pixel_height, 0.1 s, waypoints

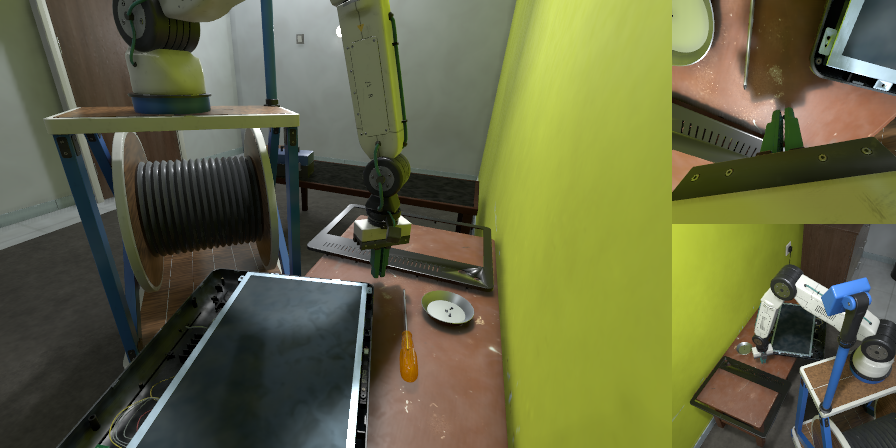R 104 395 609, 0 100 0, -95 0 -32, 5. Camera 426, 1 42 91, 100 -2 0

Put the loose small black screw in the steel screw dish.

R381258064500500500502
